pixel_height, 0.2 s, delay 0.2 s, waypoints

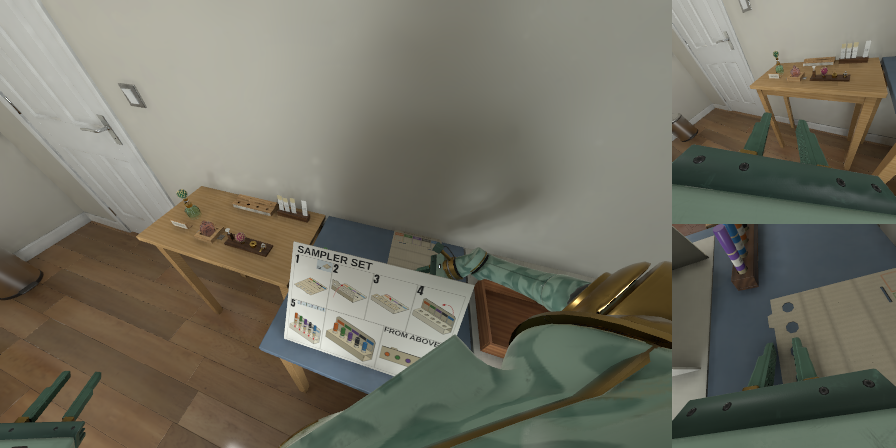R 269 682 423, -67 71 23, 33 0 94, 24. L -485 508 92, -19 28 94, 91 42 5, 36. Base. Head -28 45. Camera 697, 0 71 71, 100 0 0

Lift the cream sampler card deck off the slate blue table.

R413276014499500500494 L078379188 B500500501 E500500
